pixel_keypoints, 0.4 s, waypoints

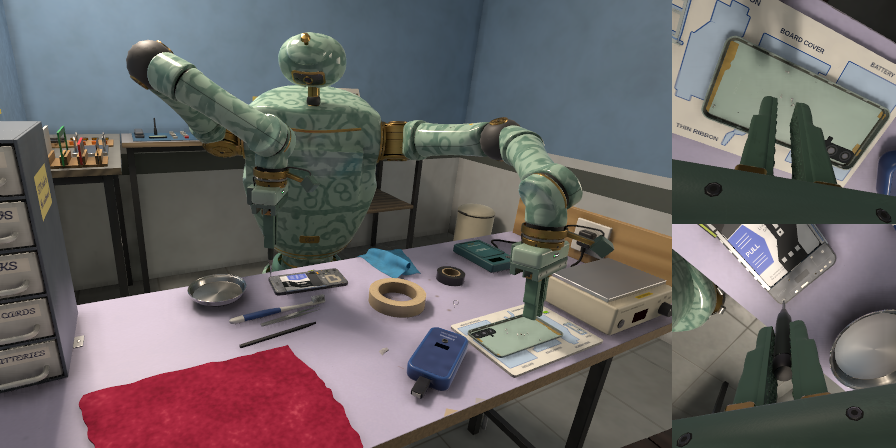R -135 34 842, -6 94 33, -10 33 -94, 11. L 344 150 708, -1 97 24, -77 14 -62, 12. Base. Camera 419, 5 -94 -34

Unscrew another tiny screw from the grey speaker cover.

R435440501432522493436526509 L704528500 B500500500
